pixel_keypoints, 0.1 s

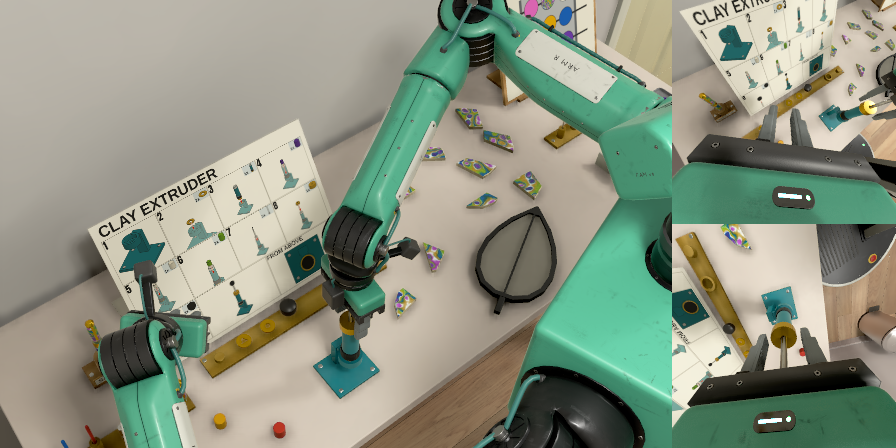R 24 151 1272, -1 63 77, 52 66 -54, 48. L -220 138 1161, 9 -9 99, 99 8 -8, 20. Base. Camera 2044, 0 -63 -78

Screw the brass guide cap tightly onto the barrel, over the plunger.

R516574501500619499528659502 L324667500363641500336637500 B500500500
